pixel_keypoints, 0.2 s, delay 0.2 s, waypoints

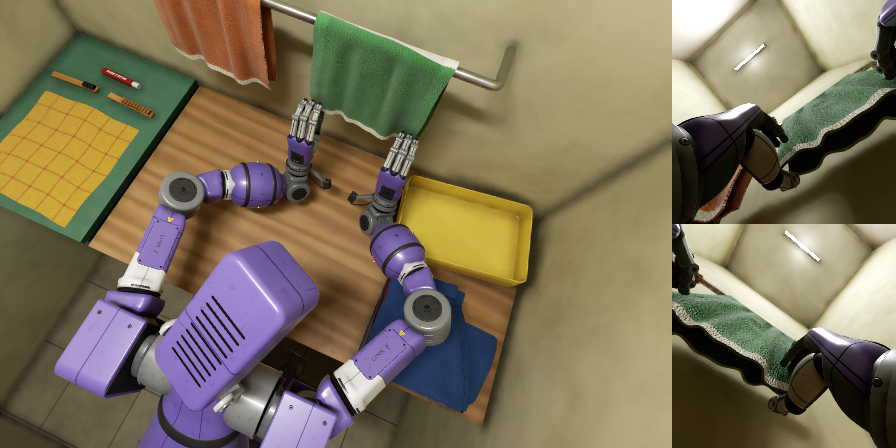R 152 -189 826, 38 -92 -7, -11 3 -99, 50, tips 15 14 124, 21 79 125, 4 79 125, -12 80 121. L -40 -264 840, 36 -92 -17, 14 -13 98, 50, tips 15 -15 124, 21 -79 125, 4 -80 125, -12 -80 122. Base. Camera 987, 5 -33 -94

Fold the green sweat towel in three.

R546447502565378495567371504t500500500i500500500r500500500 L465401502486332503479324495t500500500i500500500r500500500 B499500500
